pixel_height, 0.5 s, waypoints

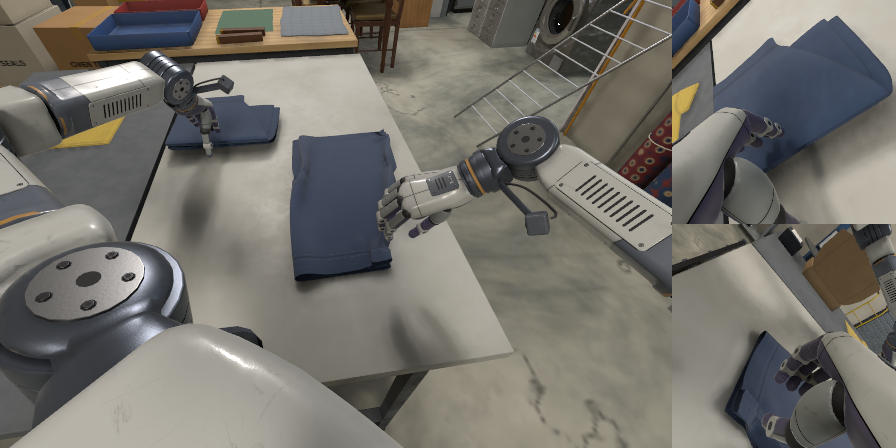R 116 413 343, -24 96 15, -96 -21 -18, 32, tips 15 23 124, 21 70 126, 4 71 125, -12 71 122, -28 73 109. L -318 449 683, 0 100 -3, 15 -3 -99, 96, tips 15 13 123, 21 -104 125, 4 -115 124, -12 -107 122, -28 -103 103. Base. Head 41 49. Camera 520, 0 75 66, 100 0 0

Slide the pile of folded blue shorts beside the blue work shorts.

R401232107500500500501t500500500i500500500m500501500r500500500l500500500 L208120115514500502499t500499500i500499500m500509501r500500500l500499499 B500500500
